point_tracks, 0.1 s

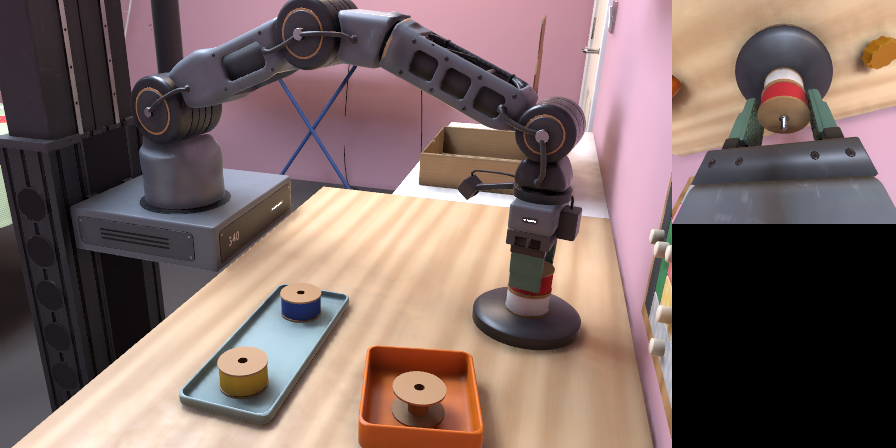R 257 61 793, 0 93 37, 51 -31 80, 55. Base. Camera 426, 0 -93 -37
0: (542.5, 182.4, 0.748)
1: (523.0, 280.9, 0.763)
2: (537.5, 259.4, 0.822)
base: (0.000, 0.000, 0.000)

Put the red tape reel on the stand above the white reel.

0: (542.4, 184.1, 0.749)
1: (521.4, 284.4, 0.758)
2: (538.5, 259.0, 0.828)
